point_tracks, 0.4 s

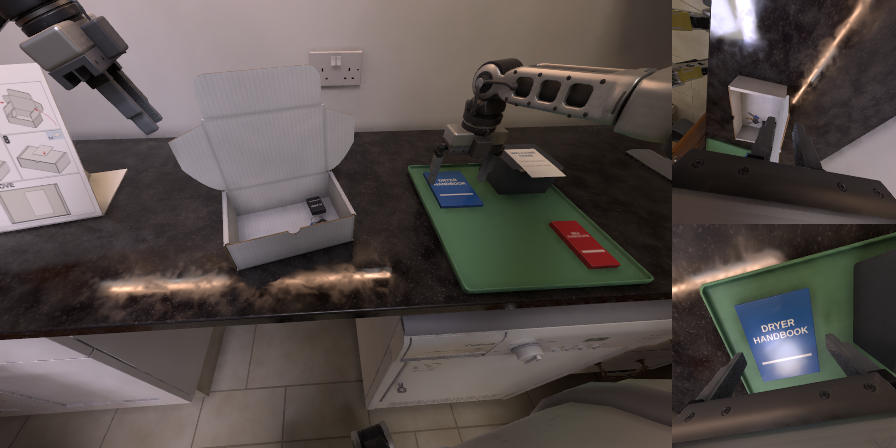R 288 -111 596, 0 70 71, 100 -5 4, 110. L -284 -159 380, 31 59 75, -31 -69 66, 25. Base. Head -15 46. Camera 394, 0 -70 -72
0: (476.4, 127.0, 0.510)
1: (429.4, 177.3, 0.593)
2: (482.7, 175.1, 0.599)
10: (58.1, 25.7, 0.290)
11: (150.5, 112.7, 0.395)
12: (144.9, 125.0, 0.365)
base: (0.000, 0.000, 0.000)
head: (-0.267, 0.801)

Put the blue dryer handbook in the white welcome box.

0: (470.5, 139.6, 0.531)
1: (425.7, 186.1, 0.615)
2: (477.3, 184.1, 0.620)
10: (57.3, 25.8, 0.290)
11: (150.1, 112.9, 0.395)
12: (144.5, 125.2, 0.365)
head: (-0.265, 0.800)
